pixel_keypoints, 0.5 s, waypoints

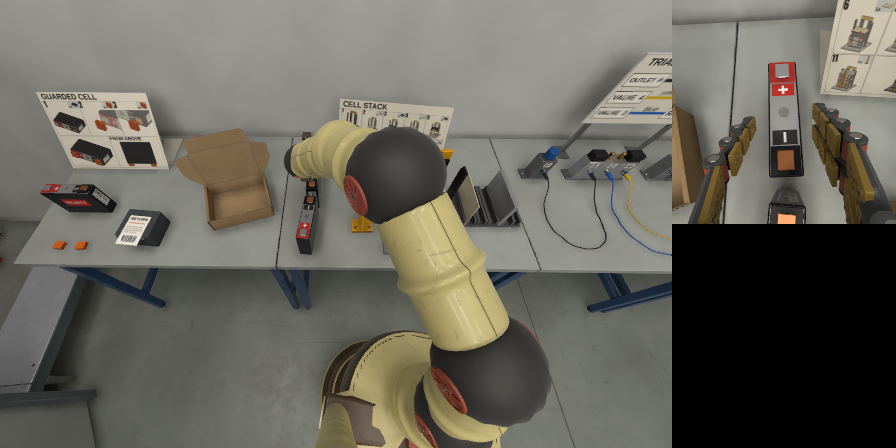R -87 -195 945, 1 -14 99, 100 1 -1, 65. Base. Camera 895, 0 -50 -86

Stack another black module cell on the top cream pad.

R473421567465423559487424558 B500501500
